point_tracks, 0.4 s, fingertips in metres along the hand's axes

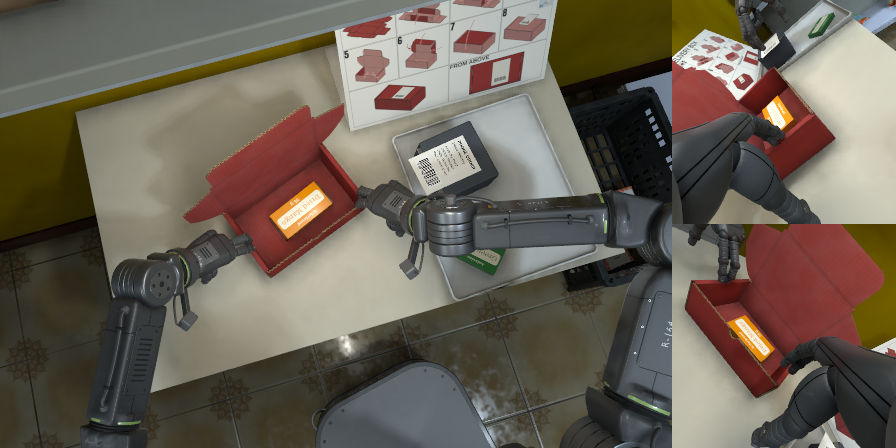R 77 -12 939, -1 20 98, -77 -63 12, 71, tips 13 -2 105, 20 81 105, 5 81 105, -8 34 56, -18 33 49. L -194 69 974, 1 20 98, -78 62 -12, 81, tips 13 10 103, 20 -89 104, 5 -90 105, -9 -34 55, -18 -33 50. Base. Camera 1052, 0 -21 -98
0: (386.8, 199.2, 0.822)
1: (400.4, 232.9, 0.934)
2: (359.5, 199.9, 0.945)
3 thumb: (0.013, -0.002, 0.105)
4 index: (0.020, 0.081, 0.105)
5 middle: (0.005, 0.081, 0.105)
6 ring: (-0.008, 0.034, 0.056)
7 little: (-0.018, 0.033, 0.049)
10: (211.0, 252.0, 0.856)
11: (203.7, 279.6, 0.968)
12: (248.8, 244.3, 0.980)
13 thumb: (0.013, 0.010, 0.103)
14 index: (0.020, -0.089, 0.104)
15 middle: (0.005, -0.090, 0.105)
16 ring: (-0.009, -0.034, 0.055)
17 little: (-0.018, -0.033, 0.050)
base: (0.000, 0.000, 0.000)

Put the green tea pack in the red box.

0: (455.8, 215.9, 0.822)
1: (463.7, 245.1, 0.934)
2: (418.2, 217.0, 0.945)
3 thumb: (0.013, -0.003, 0.104)
7 little: (-0.018, 0.033, 0.050)
10: (211.7, 251.8, 0.858)
11: (203.8, 279.8, 0.969)
12: (249.0, 244.7, 0.982)
13 thumb: (0.013, 0.010, 0.104)
14 index: (0.019, -0.089, 0.104)
15 middle: (0.005, -0.087, 0.105)
17 little: (-0.017, -0.033, 0.050)
